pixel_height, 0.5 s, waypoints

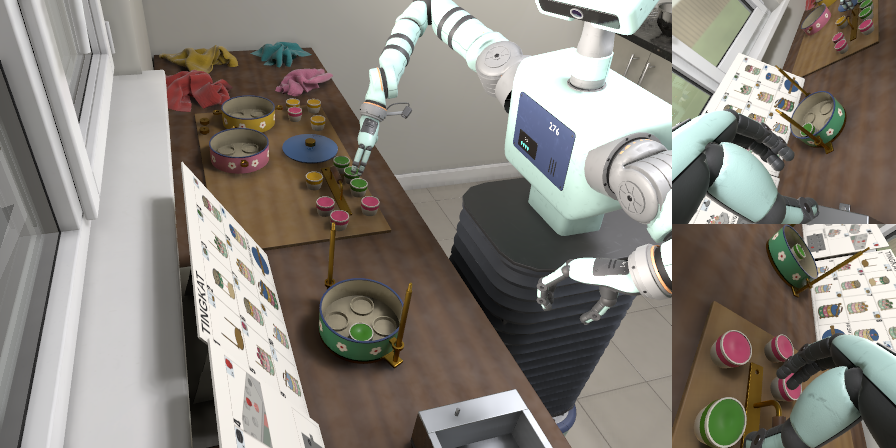R 100 692 1108, -16 99 4, -27 -1 -96, 53, tips 13 7 105, 18 72 105, 3 72 106. L 347 522 491, -8 100 5, 86 9 -50, 38, tips 13 -14 104, 18 -65 105, 4 -65 105. Base. Camera 796, 3 62 78, 100 -5 0

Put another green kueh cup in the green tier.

R360171075501499500501t500499500i500500500m500500500 L567308274500500500501t500500500i500500500m500500500 B500501500
